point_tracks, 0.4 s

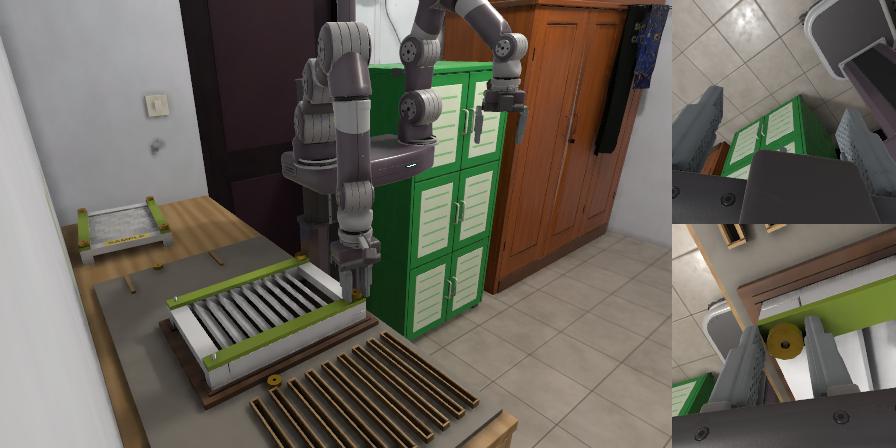R 43 148 907, 3 92 39, -90 20 -40, 34. L 431 -227 1108, 2 92 39, -99 -5 16, 94. Base. Camera 592, -2 -92 -39
0: (354.3, 241.3, 0.860)
1: (365.5, 287.8, 0.918)
2: (343.8, 294.2, 0.897)
10: (503.2, 90.7, 1.061)
11: (474.6, 137.4, 1.117)
12: (519.5, 138.1, 1.099)
base: (0.000, 0.000, 0.000)

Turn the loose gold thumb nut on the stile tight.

0: (354.3, 241.1, 0.860)
1: (359.4, 284.5, 0.930)
2: (349.7, 296.9, 0.885)
10: (502.8, 90.7, 1.061)
11: (474.4, 137.4, 1.118)
12: (519.2, 138.0, 1.099)
